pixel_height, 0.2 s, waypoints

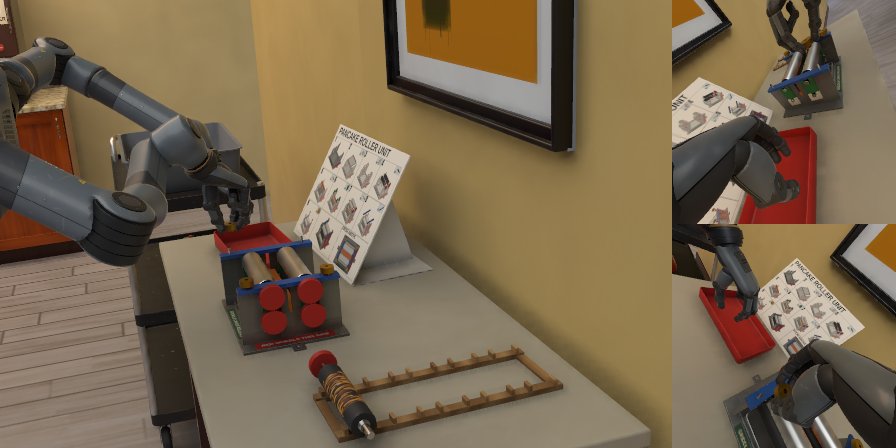R -252 489 1576, -1 100 -1, 70 2 72, 17, tips 16 30 123, 25 64 125, 6 64 124, -14 43 56. L -286 560 1809, 0 100 0, -82 0 57, 34, tips 17 -22 123, 26 -72 125, 6 -73 124, -13 -40 66. Base. Camera 666, -2 31 95, 100 8 0

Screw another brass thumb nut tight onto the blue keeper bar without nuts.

R226228161501499500485t502518495i499491498m500491497r500500500 L228222106500500500499t500500500i500499500r500500500 B500500500
